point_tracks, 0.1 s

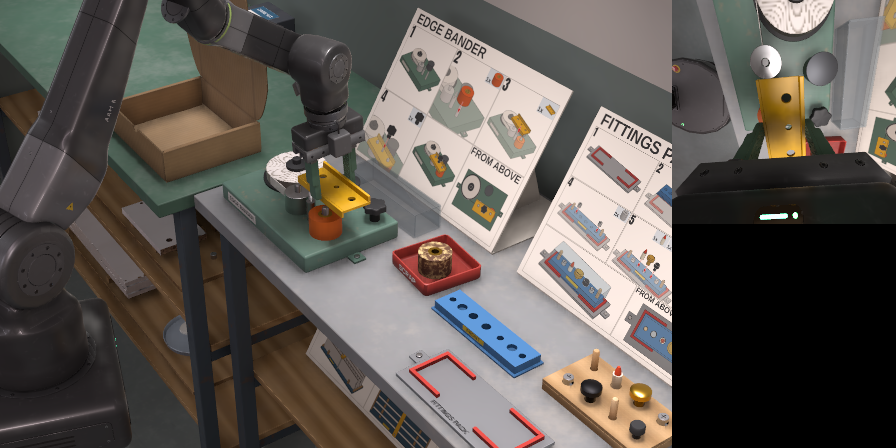R -5 -66 1853, 8 82 57, 84 -36 40, 56. Base. Camera 1095, -2 -83 -55
0: (325.9, 120.4, 1.785)
1: (312.3, 191.4, 1.838)
2: (350.9, 175.3, 1.869)
base: (0.000, 0.000, 0.000)

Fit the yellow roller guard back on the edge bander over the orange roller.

0: (305.0, 114.7, 1.801)
1: (295.5, 184.0, 1.858)
2: (328.5, 170.1, 1.884)
